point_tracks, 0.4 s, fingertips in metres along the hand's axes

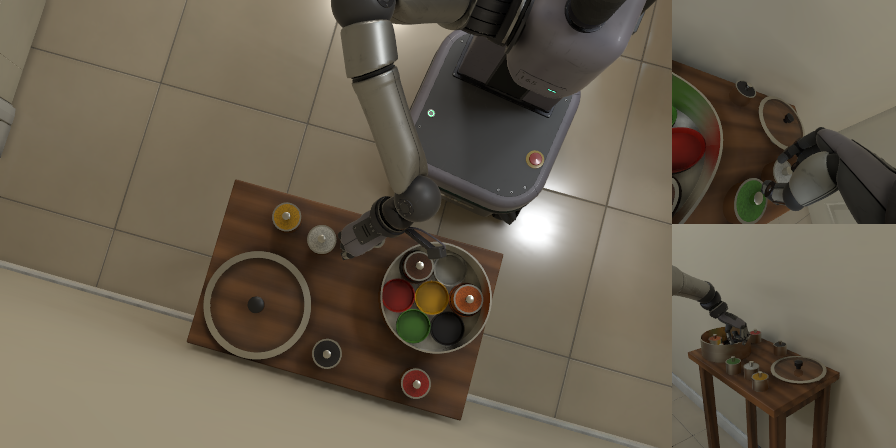R 43 40 1285, 2 14 99, -90 43 -4, 16, tips 12 20 104, 13 60 105, 5 37 61, -8 34 55. Base. Camera 1388, 0 -11 -99
0: (361.2, 238.1, 1.166)
1: (369.7, 241.6, 1.286)
2: (350.7, 250.8, 1.284)
3 thumb: (0.012, 0.020, 0.104)
4 index: (0.013, 0.060, 0.105)
5 middle: (0.005, 0.037, 0.061)
6 ring: (-0.008, 0.034, 0.055)
base: (0.000, 0.000, 0.000)

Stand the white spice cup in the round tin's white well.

0: (320.7, 229.8, 1.182)
1: (332.2, 234.4, 1.302)
2: (311.8, 239.1, 1.301)
3 thumb: (0.013, 0.019, 0.104)
4 index: (0.013, 0.059, 0.105)
5 middle: (0.005, 0.037, 0.063)
